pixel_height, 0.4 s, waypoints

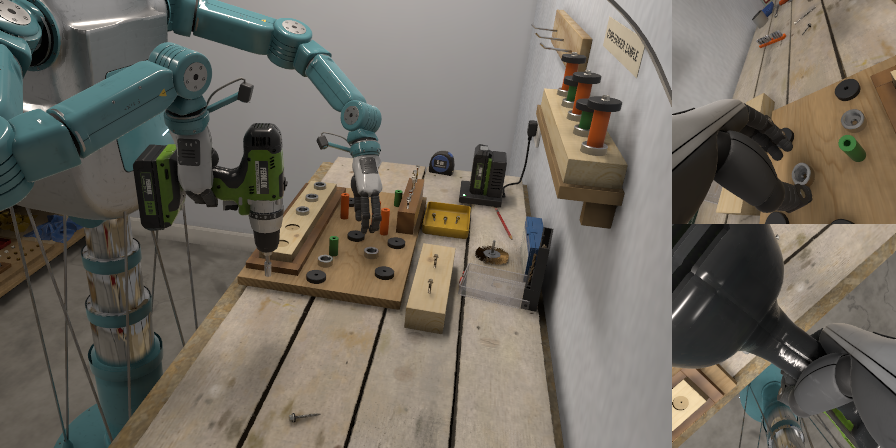R -190 391 922, 9 68 73, -9 74 -67, 0, tips 15 58 109, 21 44 88, 5 37 78. L 76 551 1146, -1 100 0, -25 0 97, 43, tips 15 -17 125, 21 -76 125, 4 -75 125. Base. Camera 648, 1 44 90, 100 -3 0

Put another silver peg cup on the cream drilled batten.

R212186261497500498500t506531472i498488487m501498490 L370224095500496499501t500500500i500501500m500501500 B500500500
